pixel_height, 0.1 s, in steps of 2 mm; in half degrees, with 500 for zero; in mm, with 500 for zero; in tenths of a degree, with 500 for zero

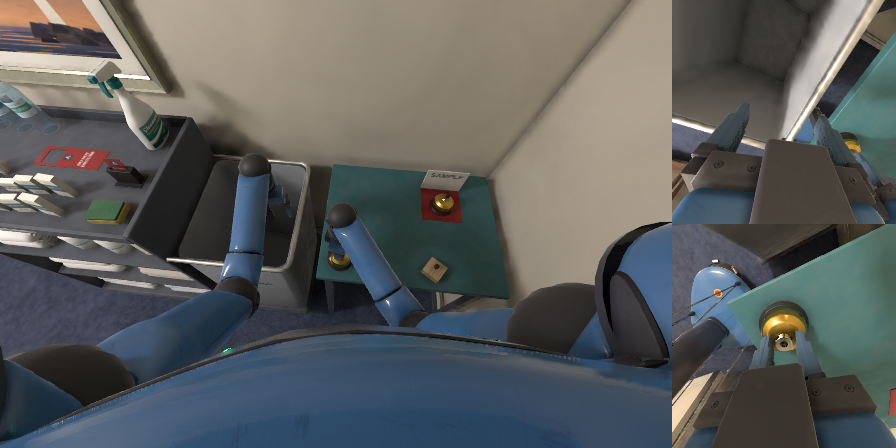R 15 801 330, 0 100 0, 32 0 95, 33. L -203 740 439, 0 100 0, 99 0 12, 94. Base. Camera 1668, 0 88 48, 100 0 0

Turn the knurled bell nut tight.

R340251433500447500500 L273213464 B500500500
